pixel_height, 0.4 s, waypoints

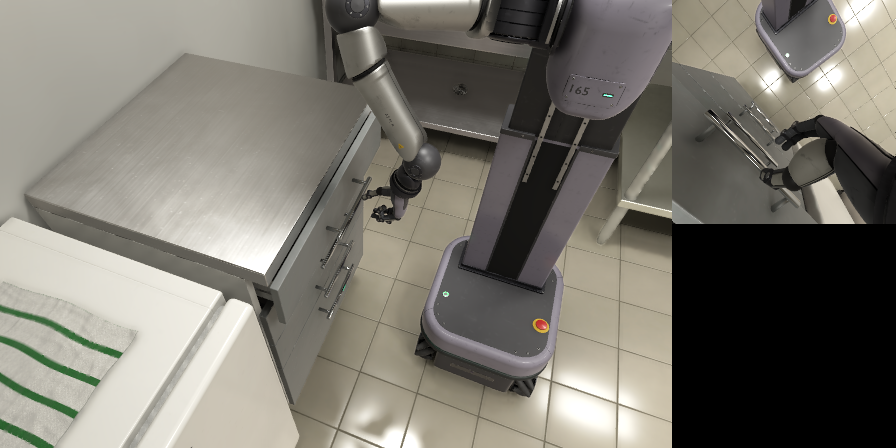R 49 758 687, -79 52 33, 48 86 -19, 36, tips 13 14 105, 20 62 105, 5 64 105, -9 34 56. Camera 810, -3 77 64, 100 4 0

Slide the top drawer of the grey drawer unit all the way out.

R360205041498500495483t501512498i500493499m500491498r500500500
